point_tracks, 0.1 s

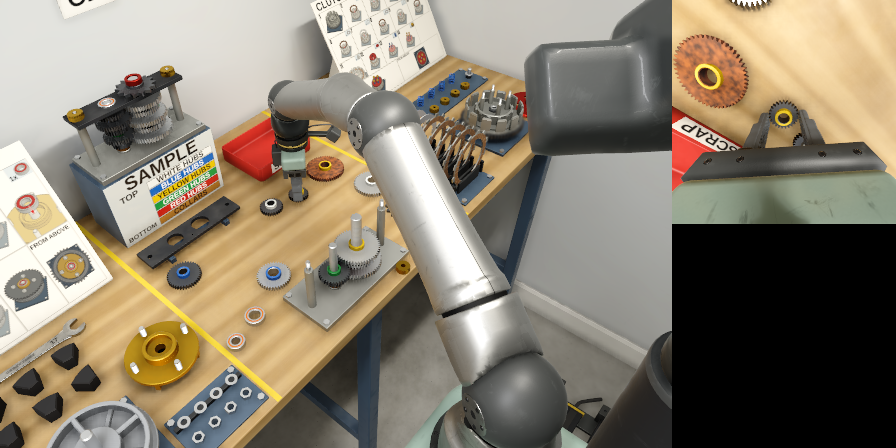R -85 -79 1223, 4 71 70, 6 70 -71, 42. Base. Camera 816, -3 -72 -70
0: (291.9, 143.4, 1.139)
1: (296.6, 178.5, 1.246)
2: (296.9, 196.7, 1.201)
base: (0.000, 0.000, 0.000)

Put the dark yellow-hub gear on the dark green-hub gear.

0: (291.8, 143.1, 1.139)
1: (296.6, 182.4, 1.235)
2: (296.8, 192.1, 1.211)
